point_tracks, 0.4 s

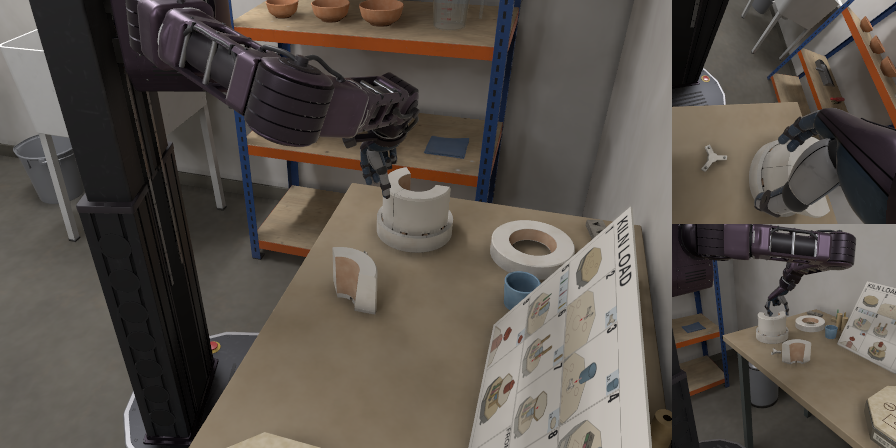R 76 -69 1083, 17 87 46, -29 -40 87, 56, tips 13 5 105, 20 74 106, 5 73 105, -8 33 56, -17 33 50. Base. Camera 712, -2 -83 -56
0: (367.9, 119.5, 1.028)
1: (385.6, 191.4, 1.049)
2: (370.6, 176.7, 1.116)
3: (0.013, 0.005, 0.105)
4: (0.020, 0.074, 0.106)
5: (0.005, 0.073, 0.105)
6: (-0.008, 0.033, 0.056)
7: (-0.017, 0.033, 0.050)
base: (0.000, 0.000, 0.000)

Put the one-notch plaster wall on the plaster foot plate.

0: (367.5, 131.0, 0.995)
1: (367.2, 207.9, 1.013)
2: (372.7, 190.1, 1.081)
3: (0.013, 0.004, 0.104)
6: (-0.008, 0.034, 0.056)
7: (-0.017, 0.033, 0.049)
